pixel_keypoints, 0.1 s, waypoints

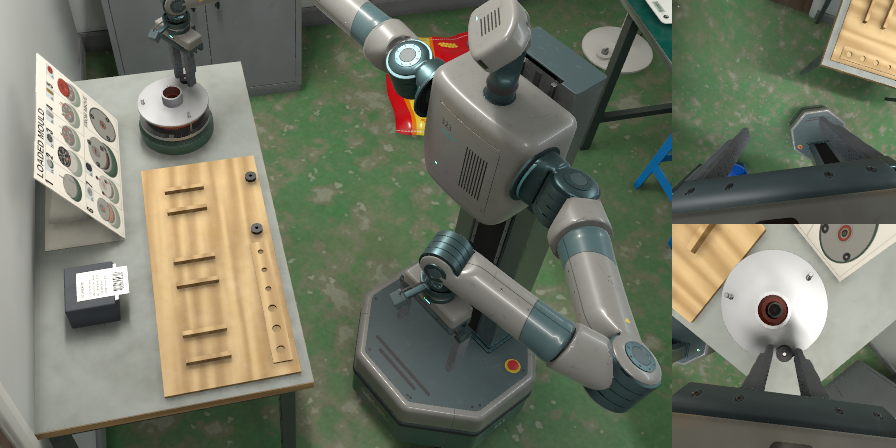R -407 -397 2168, -3 61 79, -75 -53 38, 39. L 171 213 1508, -3 61 79, -60 -64 48, 128. Base. Camera 1608, 3 -61 -79

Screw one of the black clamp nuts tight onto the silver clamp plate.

R344227500356288499344271501 L598617500564627500616710500 B500500500
